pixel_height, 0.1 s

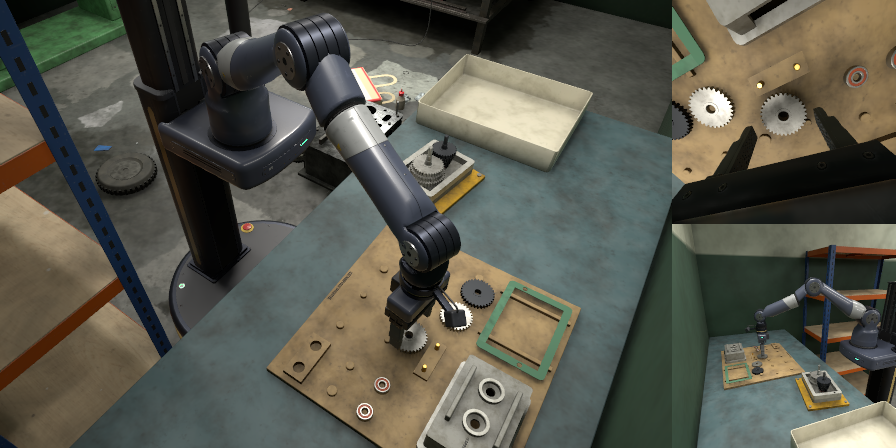R 135 752 459, 0 100 0, -68 0 -73, 76. Base. Camera 811, 0 73 68, 100 0 0

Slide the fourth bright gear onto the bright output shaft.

R410325058 B500500500
